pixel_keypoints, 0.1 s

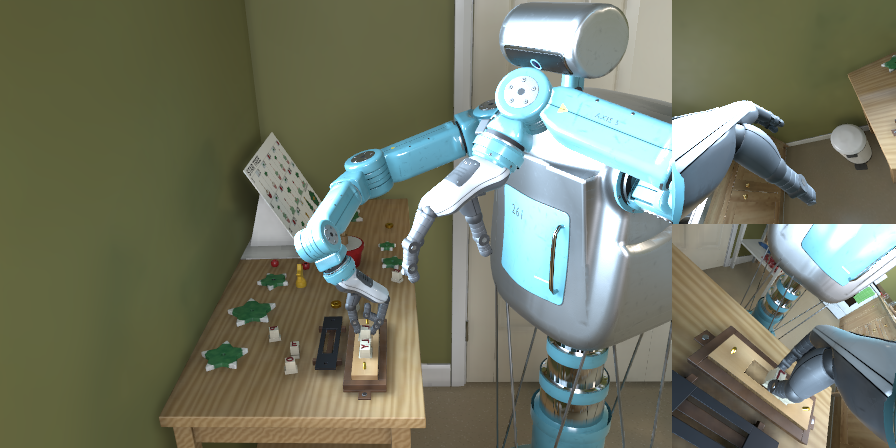R 64 212 1210, -4 92 40, 100 6 -6, 8, tips 15 28 124, 16 58 126, 7 45 63. L 149 45 788, 7 92 39, 91 -21 34, 96, tips 15 12 123, 21 -106 124, 4 -106 125. Base. Camera 729, -7 -92 -38

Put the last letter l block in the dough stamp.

R534577501525655501535655501t502514496i502486495m500500501 L611421500 B500500500
